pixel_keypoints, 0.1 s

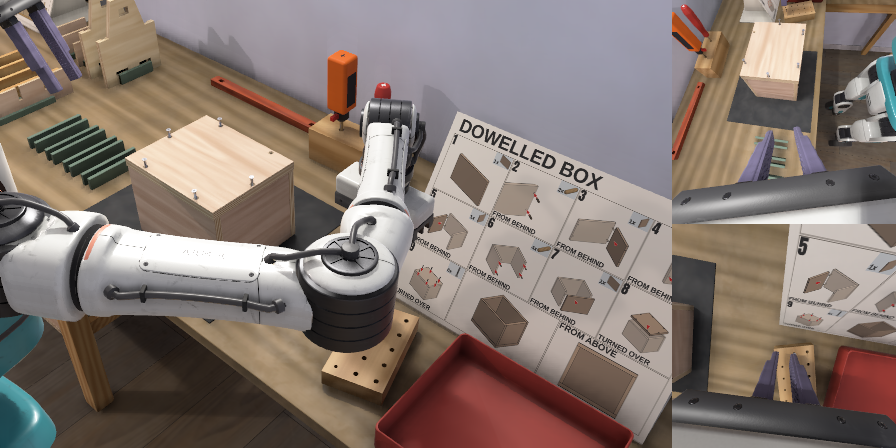R 61 76 1030, -2 76 65, 78 41 -47, 20. L -448 -239 1167, 39 80 45, -41 59 -69, 37. Base. Camera 812, 1 -76 -65

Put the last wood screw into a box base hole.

R557506499541591498563609498 L185180500 B500500500
